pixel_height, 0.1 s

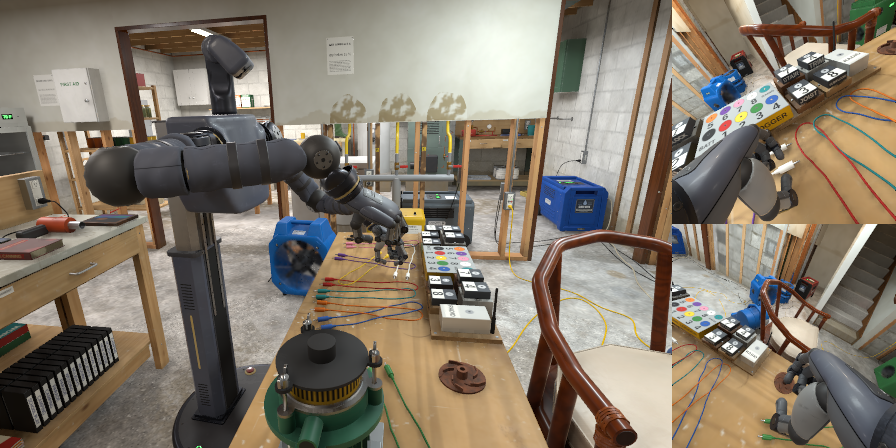R 77 258 687, 1 96 27, 100 0 -6, 11, tips 17 28 106, 18 66 108, 6 44 74, -10 40 66, -21 39 60. L 160 493 1112, -8 96 -26, -96 0 26, 11, tips 17 -28 106, 18 -66 108, 6 -43 74, -10 -40 66, -21 -39 60. Base. Camera 532, -1 30 96, 100 3 0

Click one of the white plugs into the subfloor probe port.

R378244274500500500501t500500500i499500500m500500500r500500500l500500500 L389266036500500500501t500500500i499500500m500500501r500500499l501500500 B500500500
